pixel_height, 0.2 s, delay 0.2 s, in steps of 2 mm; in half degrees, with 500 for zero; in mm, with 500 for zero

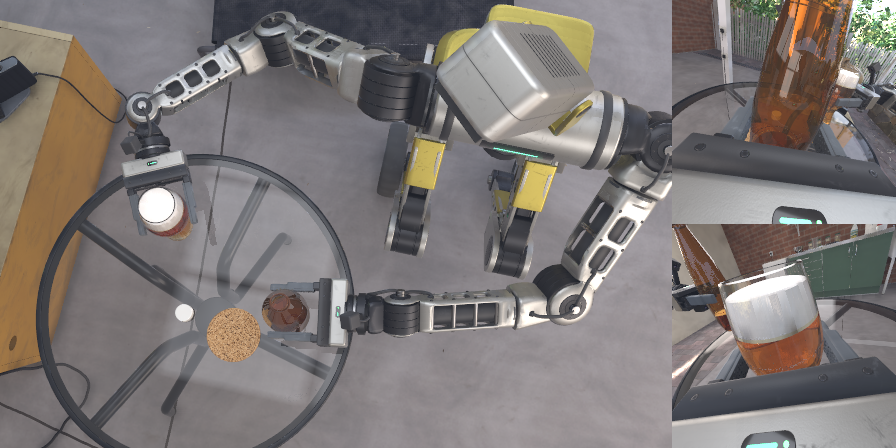R -304 1364 277, 24 9 -97, -97 0 -24, 81. L -105 1324 117, -99 9 4, 4 1 100, 68. Camera 2178, 0 98 20, 100 0 0

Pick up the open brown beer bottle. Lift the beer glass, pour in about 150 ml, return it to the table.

R167222407500500500529 L276310427500500500495
